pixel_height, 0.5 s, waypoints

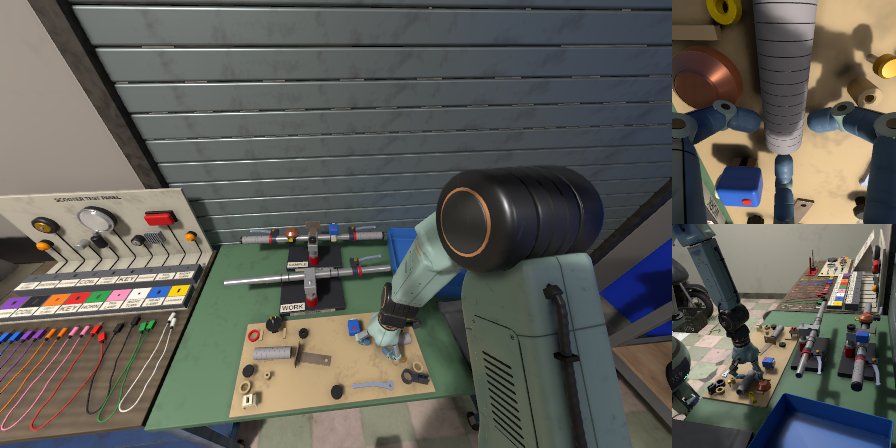R 126 721 297, -9 100 4, -40 0 -92, 45, tips 0 -31 132, 27 15 132, -26 15 132. Base. Camera 739, 0 64 77, 100 0 0

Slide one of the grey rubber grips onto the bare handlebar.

R376342014500500500492t500504501i495498501m504498501 B500500500
